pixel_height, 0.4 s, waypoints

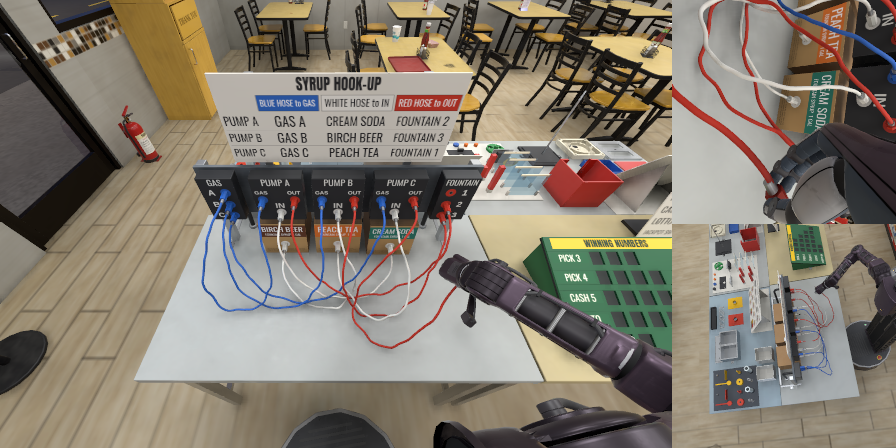R 311 580 320, 59 78 19, -60 27 76, 10, tips 11 25 104, 20 46 106, 5 49 105, -8 33 49, -18 33 44. Base. Head -9 49. Camera 774, 0 75 66, 100 0 0

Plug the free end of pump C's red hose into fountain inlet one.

R461242258478453483490t502518493i498492497m500492496r500501499l500501499 B500500500 E500500
